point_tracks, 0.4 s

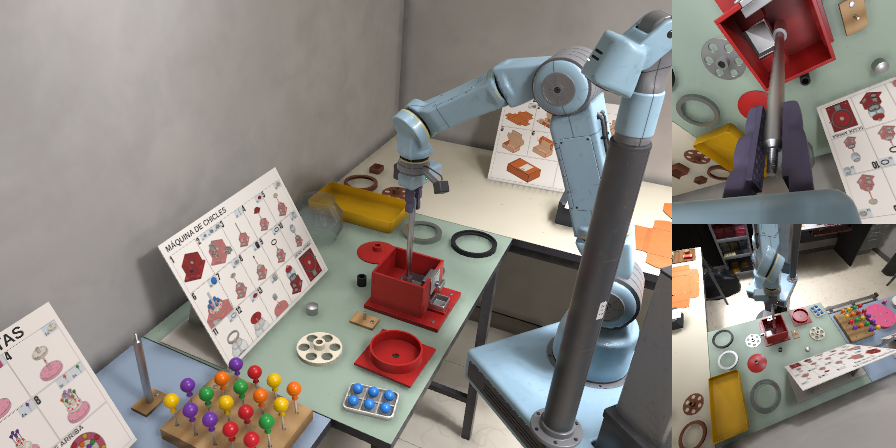R 166 -39 1369, 0 87 50, -70 35 -62, 13. Base. Camera 918, 0 -86 -50
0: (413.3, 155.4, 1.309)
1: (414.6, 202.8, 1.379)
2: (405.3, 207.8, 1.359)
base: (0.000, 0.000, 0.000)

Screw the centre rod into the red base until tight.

0: (412.1, 154.4, 1.314)
1: (413.5, 204.3, 1.373)
2: (404.5, 204.0, 1.374)
